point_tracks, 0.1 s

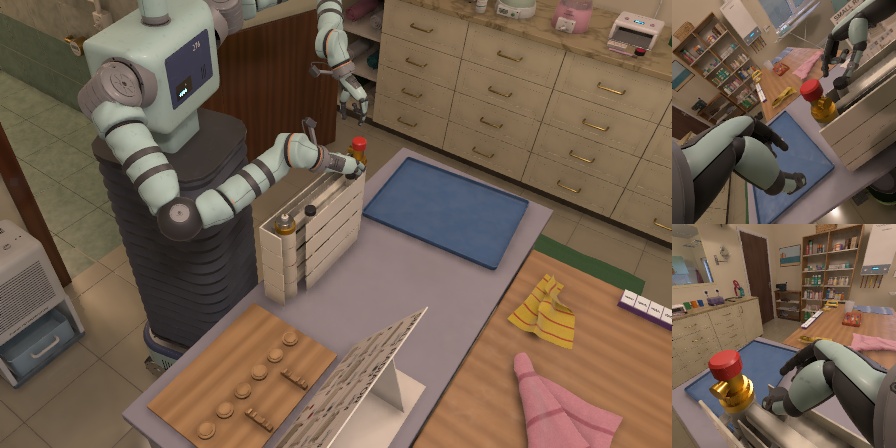R 40 -143 1377, 25 2 97, 92 30 -25, 22, tips 13 16 105, 12 64 105, 6 37 62. L 44 -285 1499, -11 79 60, -85 -39 36, 23, tips 13 -15 104, 13 -64 105, 5 -37 62. Base. Camera 1968, 4 -72 -69
0: (339.4, 159.2, 1.261)
1: (343.4, 163.5, 1.382)
2: (359.0, 168.0, 1.372)
3: (0.013, 0.016, 0.105)
4: (0.012, 0.064, 0.105)
5: (0.006, 0.037, 0.062)
10: (357.3, 75.9, 1.427)
11: (344.6, 115.5, 1.506)
12: (358.1, 120.6, 1.491)
13: (0.013, -0.015, 0.104)
14: (0.013, -0.064, 0.105)
15: (0.005, -0.037, 0.062)
base: (0.000, 0.000, 0.000)

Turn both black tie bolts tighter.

0: (339.5, 159.3, 1.264)
1: (343.9, 163.3, 1.385)
2: (359.4, 167.8, 1.374)
3: (0.013, 0.015, 0.105)
4: (0.012, 0.063, 0.105)
10: (366.3, 69.9, 1.447)
11: (355.3, 107.6, 1.535)
12: (368.8, 112.5, 1.520)
15: (0.005, -0.037, 0.063)
